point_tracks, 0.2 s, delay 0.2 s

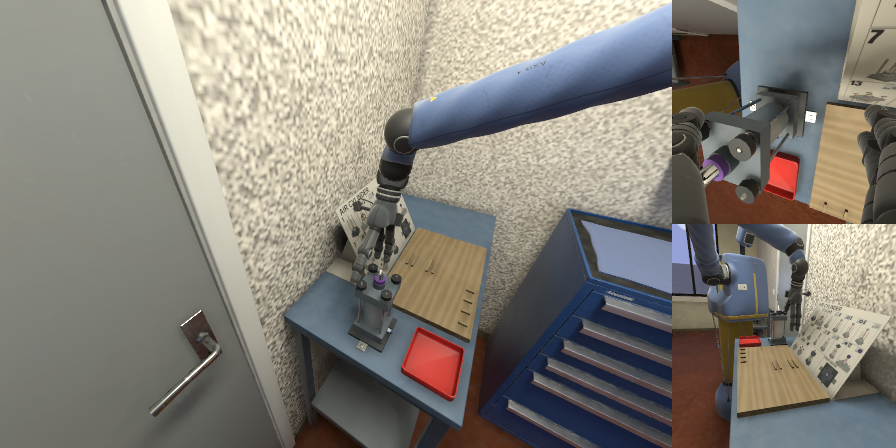R 95 106 653, -18 94 28, 51 -15 85, 152, tips 0 -93 177, 15 91 178, -15 91 178. Base. Camera 618, 0 -83 -56
0: (380.6, 220.3, 0.620)
1: (356.2, 272.6, 0.580)
2: (381.2, 254.1, 0.726)
3: (0.000, -0.093, 0.177)
4: (0.015, 0.091, 0.178)
5: (-0.015, 0.091, 0.178)
base: (0.000, 0.000, 0.000)

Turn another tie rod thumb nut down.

0: (390.3, 222.2, 0.614)
1: (366.8, 275.5, 0.576)
2: (389.6, 255.3, 0.722)
3: (0.000, -0.084, 0.179)
base: (0.000, 0.000, 0.001)
